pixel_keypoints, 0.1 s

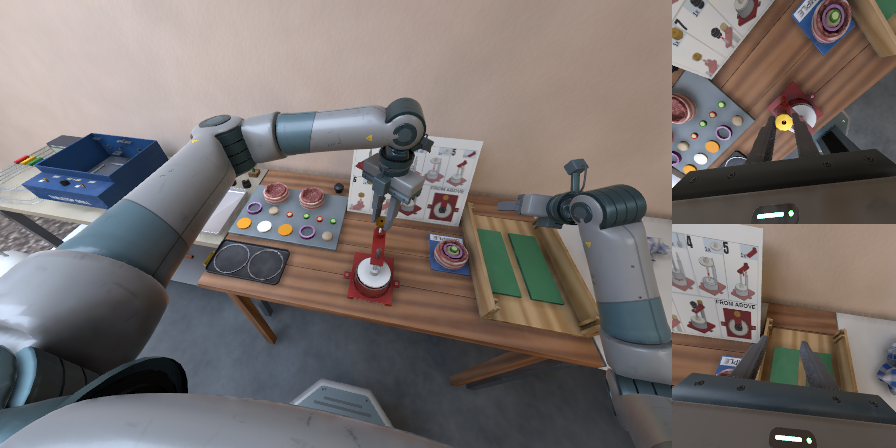R 512 -45 666, 14 -6 99, 98 15 -13, 60. L 121 -8 610, 0 65 76, 68 56 -48, 30. Base. Camera 669, 0 -65 -76

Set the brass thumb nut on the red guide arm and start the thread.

R708475500 L552444512547499522542493498 B500500500
